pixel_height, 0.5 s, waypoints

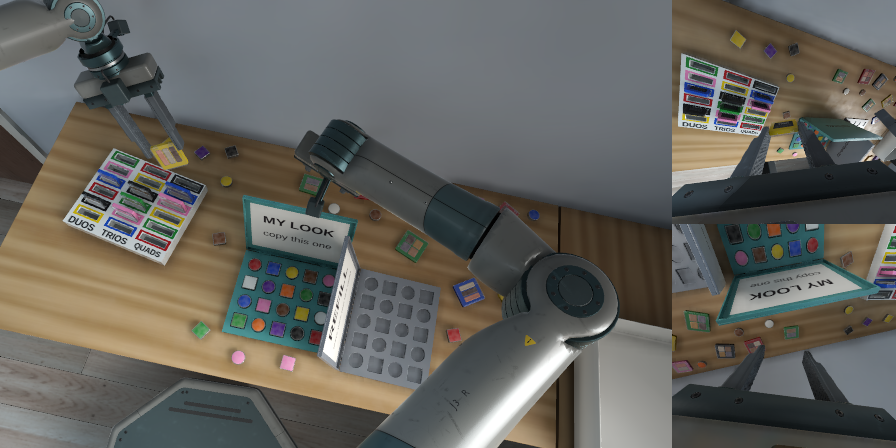R 43 791 421, -2 94 34, -86 -19 47, 70. L -275 761 458, 30 90 -33, 95 -25 19, 51. Camera 978, 7 93 37, 100 -7 0

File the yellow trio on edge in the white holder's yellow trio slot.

R360178107475470492500 L139151170532535513494
